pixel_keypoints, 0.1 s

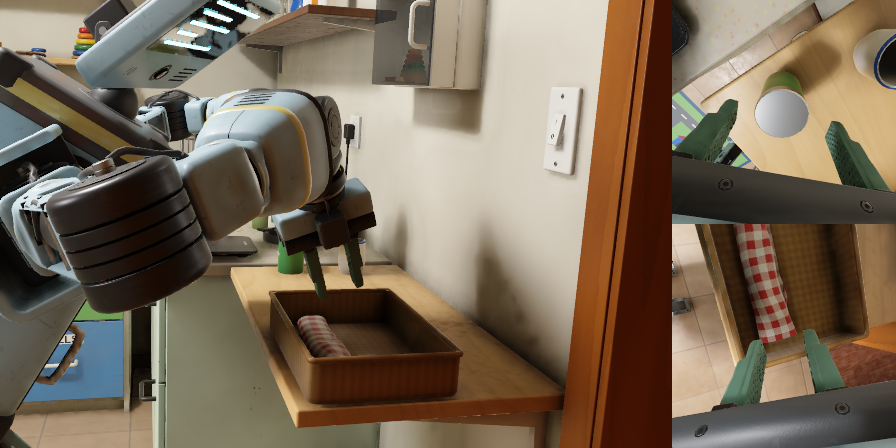R 3 72 913, 19 84 50, 93 -32 18, 36. L -87 -10 1526, -4 98 18, 86 13 -49, 83. Base. Camera 381, 5 -98 -18

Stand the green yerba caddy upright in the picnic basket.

R483460500481596500522574500 L459409500 B500500500
